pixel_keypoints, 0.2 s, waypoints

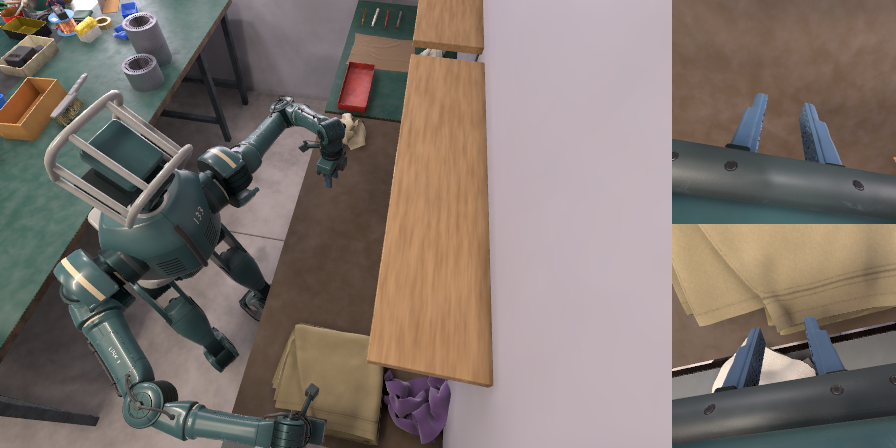R -69 496 928, 12 35 93, 98 11 -17, 41. L -13 -143 1181, 0 53 85, 43 -77 48, 34. Base. Camera 1929, 0 -53 -85

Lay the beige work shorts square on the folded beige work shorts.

R462803501460789501483795501 B500500500
